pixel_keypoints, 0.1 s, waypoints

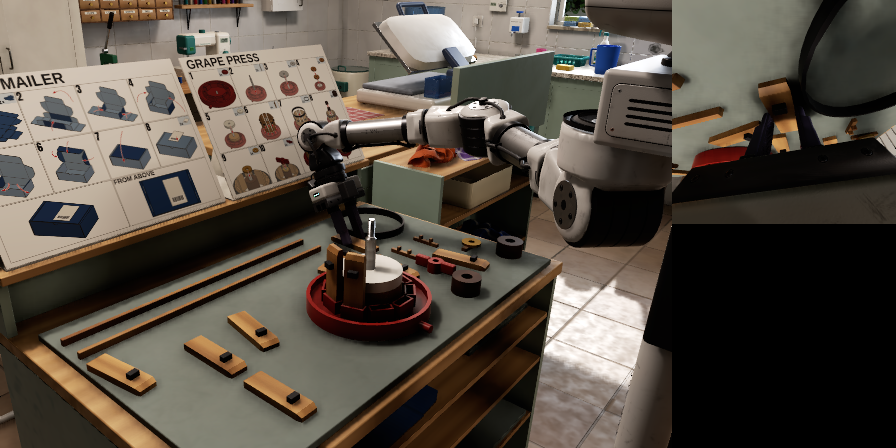R 35 27 1274, 34 94 0, 69 -25 67, 31. Base. Camera 1412, 2 -93 -37

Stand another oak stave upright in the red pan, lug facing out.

R506416478512503491520501472 B500500500
